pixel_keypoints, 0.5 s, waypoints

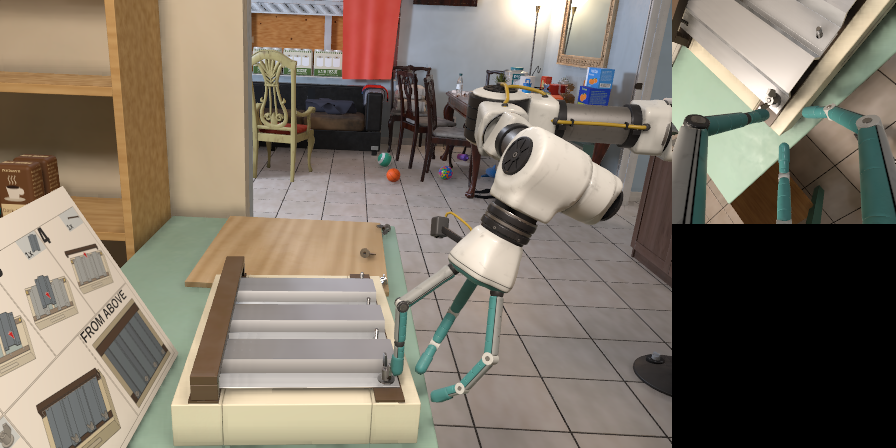R 103 188 704, -45 87 22, 88 38 29, 51, tips 0 -28 198, 29 17 199, -29 17 199. Base. Camera 483, 4 -95 -32

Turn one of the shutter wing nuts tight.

R611589536541692534590719535t500491501i500499500m500500500 B500500500
